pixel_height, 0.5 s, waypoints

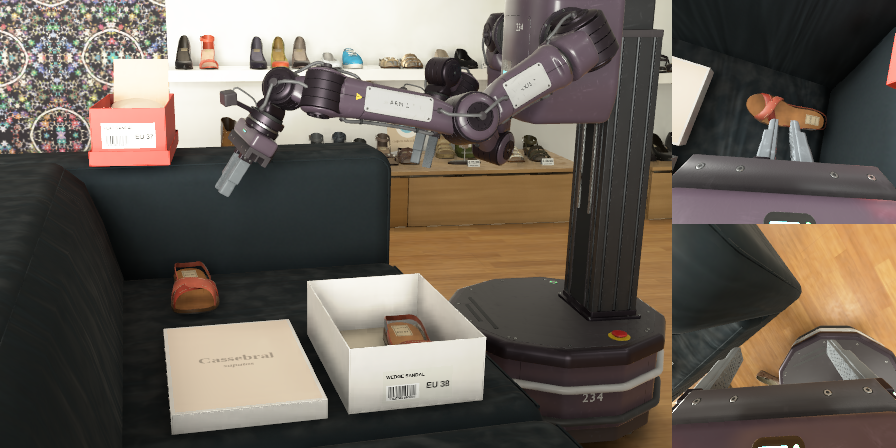R 201 347 1902, -22 96 -19, 32 26 91, 110. L -201 320 1480, -53 84 -8, -38 -15 91, 14. Camera 537, 0 25 97, 100 -1 0

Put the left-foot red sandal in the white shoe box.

R421159190 L191167239478525513500
